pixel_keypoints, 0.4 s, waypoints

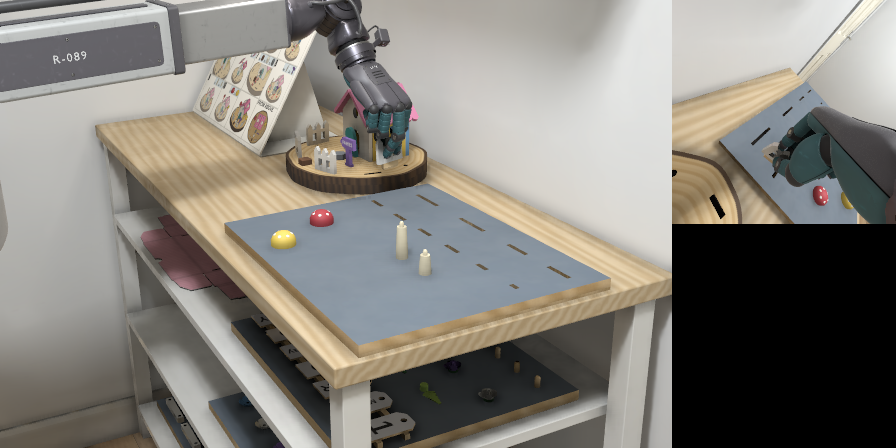R 84 -121 1445, 2 91 41, 63 31 -71, 0, tips 15 40 122, 23 55 121, 6 53 123, -8 28 64, -17 31 56. Base. Camera 505, -3 -93 -36

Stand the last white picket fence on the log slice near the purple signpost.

R542268532538371533543377532t502518492i499493498m499490495r500500499l500500501 B500500500
